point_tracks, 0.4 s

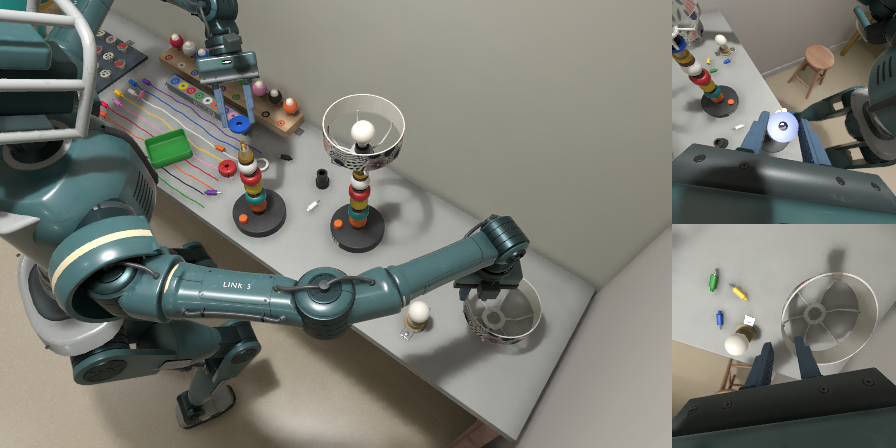R 266 135 971, 1 53 85, 100 2 -2, 30. L -192 -205 987, 15 96 23, -98 17 -9, 41. Base. Camera 1026, -1 -53 -85
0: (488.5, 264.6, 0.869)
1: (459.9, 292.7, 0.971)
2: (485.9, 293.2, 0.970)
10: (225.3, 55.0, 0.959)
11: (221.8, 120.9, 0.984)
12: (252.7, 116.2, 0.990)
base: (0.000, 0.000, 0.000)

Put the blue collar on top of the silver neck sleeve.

0: (488.7, 264.8, 0.869)
1: (460.0, 292.9, 0.971)
2: (486.0, 293.4, 0.970)
10: (227.6, 68.7, 0.950)
11: (225.7, 134.5, 0.976)
12: (253.5, 130.2, 0.981)
